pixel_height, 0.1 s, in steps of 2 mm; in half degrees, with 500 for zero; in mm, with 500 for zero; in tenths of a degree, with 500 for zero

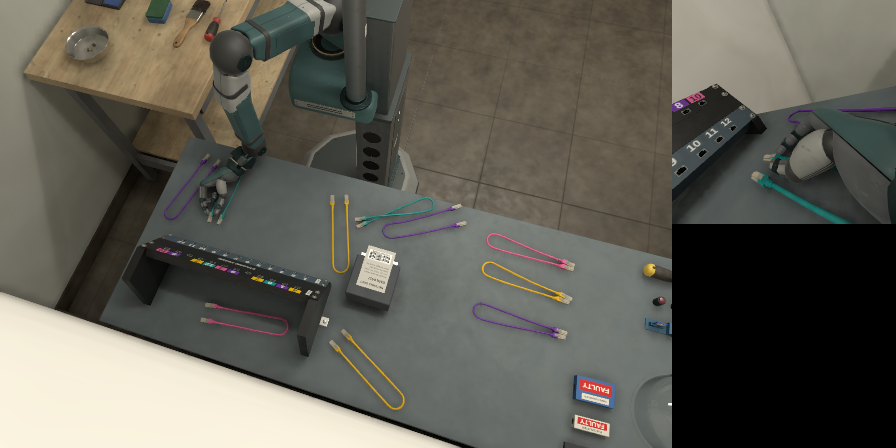R -435 1240 554, -7 35 -93, -100 1 8, 1, tips 16 35 124, 16 58 125, 6 44 67. Base. Camera 2090, -5 93 38, 100 5 0

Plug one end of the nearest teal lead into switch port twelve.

R210209429500500500499t501510497i501490497m500500497 B500500500
